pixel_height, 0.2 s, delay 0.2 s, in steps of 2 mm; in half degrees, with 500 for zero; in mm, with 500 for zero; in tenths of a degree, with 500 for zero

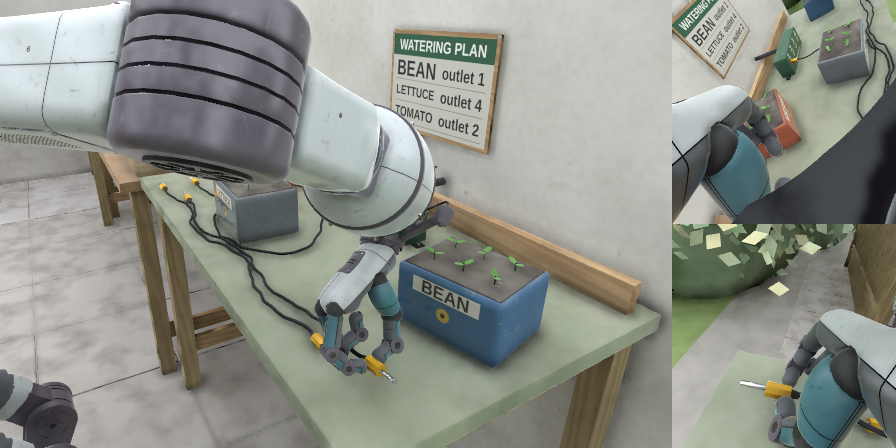R 44 444 528, 20 90 -38, -89 0 -46, 4, tips 24 39 133, 27 71 135, 9 56 78. L -439 199 1560, 0 100 1, -87 0 50, 16, tips 25 -33 133, 25 -84 135, 8 -54 93. Base. Camera 1306, 0 40 92, 100 0 0

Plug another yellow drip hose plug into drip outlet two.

R366337452502488498496t501506498i501495497m500501500 L192080553500500500501t500500500i500500500m500500500 B500500500
